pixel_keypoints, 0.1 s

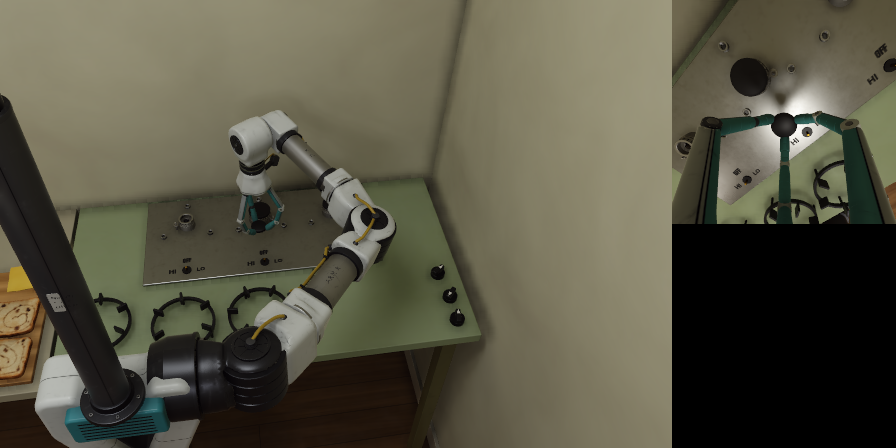R -202 5 1547, -3 68 74, 44 67 -60, 32, tips 0 -22 196, 19 13 197, -18 12 198. Base. Camera 1227, 3 -67 -74

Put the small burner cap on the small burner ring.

R389442509389479510398503507t500538484i452469471m549469470 B500500500
